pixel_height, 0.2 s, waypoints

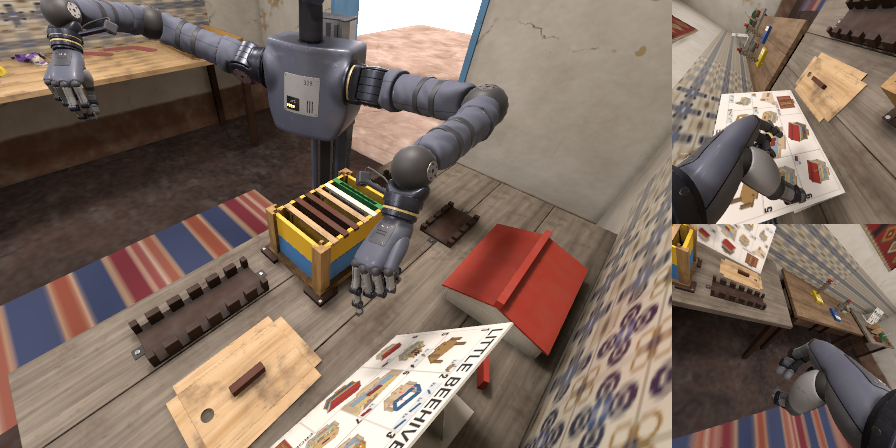R -606 338 765, 0 100 1, 18 1 -98, 22, tips 15 29 124, 24 65 126, 6 66 126, -10 40 66, -21 39 60. L 93 450 318, 22 95 -24, 73 0 69, 59, tips 15 3 125, 15 -97 125, 6 -43 74, -10 -40 66, -21 -39 59. Base. Camera 635, 3 67 74, 100 -4 0

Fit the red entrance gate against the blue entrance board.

R091111298500500500499t500499500i500500500m500500500r500500500l501500500 L378291185500500500501t500500500i500500500m500500500r500500500l501500500 B500500557
